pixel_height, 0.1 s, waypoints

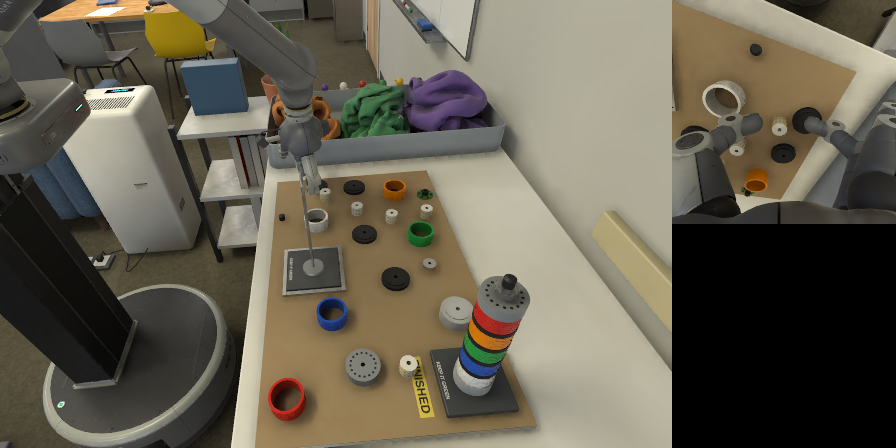R -102 549 780, -1 100 3, -32 -3 95, 53, tips 0 -39 161, 30 123 158, 0 37 164, -30 123 159. Base. Camera 626, -3 67 75, 100 5 0

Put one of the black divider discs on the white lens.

R309179071500466500501t500500500i500502499m500500500r500502499
